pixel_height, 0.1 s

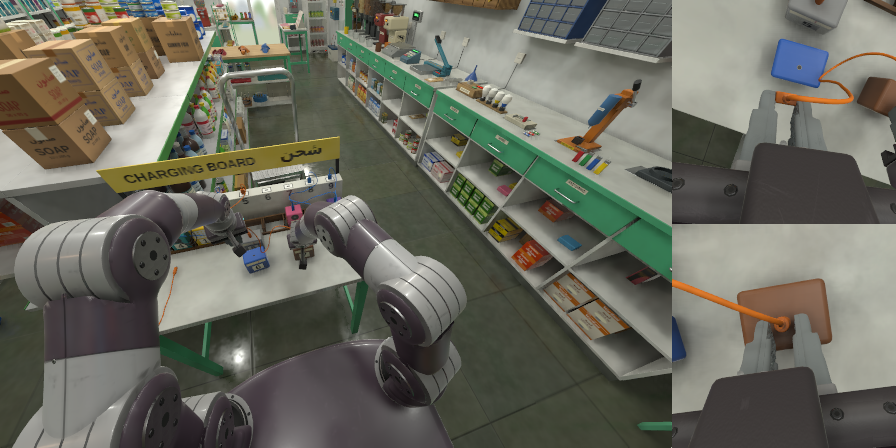R -129 687 519, -14 86 49, 96 0 28, 19. L -313 550 428, -17 93 32, 88 0 47, 16. Base. Camera 783, 0 74 67, 100 0 0

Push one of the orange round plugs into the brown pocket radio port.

R301242097499500500507 L234239233500500500484 B500500500
